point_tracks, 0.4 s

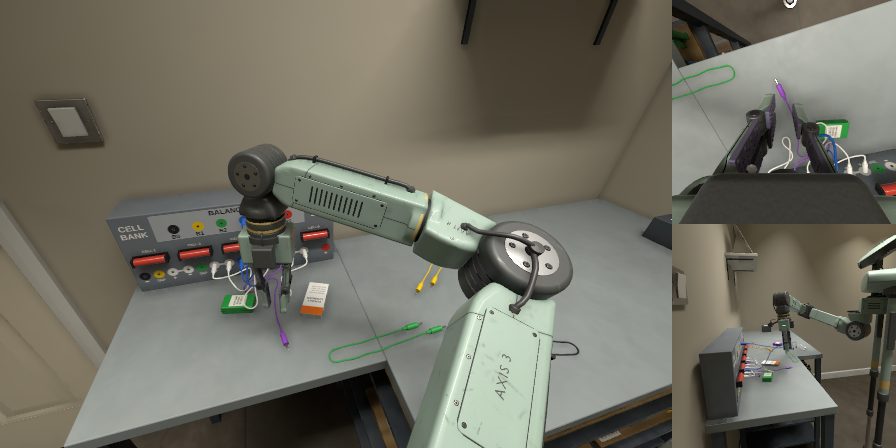R -114 139 528, 0 89 45, -100 0 0, 22. Base. Camera 518, 0 -85 -53
0: (267.8, 241.9, 0.474)
1: (285.6, 296.9, 0.528)
2: (263.4, 296.9, 0.528)
base: (0.000, 0.000, 0.000)

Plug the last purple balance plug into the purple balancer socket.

0: (269.1, 257.6, 0.502)
1: (292.0, 303.1, 0.567)
2: (263.2, 312.8, 0.546)
